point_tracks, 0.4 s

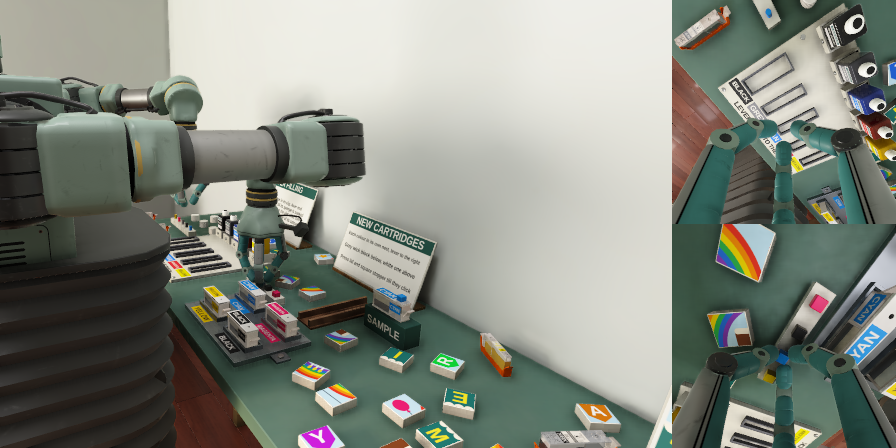R -150 106 965, -6 96 26, -83 10 -54, 13, tips 0 -15 146, 12 7 146, -13 8 146. L -359 -59 1155, -5 96 26, 83 -10 54, 17, tips 0 16 147, 14 -8 147, -14 -9 146. Base. Camera 390, 5 -96 -26
0: (260.5, 218.0, 0.934)
1: (267.1, 274.8, 0.974)
2: (251.9, 277.4, 0.957)
3: (0.000, -0.015, 0.146)
4: (0.012, 0.007, 0.146)
5: (-0.013, 0.008, 0.146)
10: (183.2, 147.9, 1.124)
11: (192.5, 197.8, 1.166)
12: (177.0, 199.0, 1.145)
13: (0.000, 0.016, 0.147)
14: (0.014, -0.008, 0.147)
15: (-0.014, -0.009, 0.146)
base: (0.000, 0.000, 0.000)

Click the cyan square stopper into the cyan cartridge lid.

0: (260.4, 210.9, 0.931)
1: (264.1, 268.6, 0.968)
2: (254.9, 270.1, 0.957)
3: (0.000, -0.013, 0.145)
4: (0.009, 0.005, 0.144)
5: (-0.010, 0.006, 0.145)
10: (183.3, 148.0, 1.124)
11: (192.6, 197.9, 1.166)
12: (177.0, 199.0, 1.145)
14: (0.014, -0.009, 0.146)
